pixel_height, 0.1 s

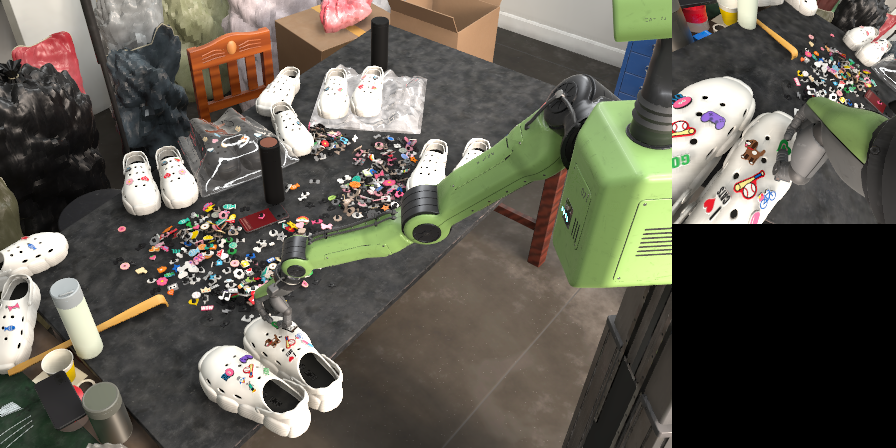R -166 1215 1012, 14 95 -28, -74 29 60, 8, tips 17 30 107, 18 62 108, 6 43 69, -10 41 61. Camera 1301, -2 67 74, 100 3 0

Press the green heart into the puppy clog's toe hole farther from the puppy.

R276326081500500500497t500502498i500498499m500500500r500500500
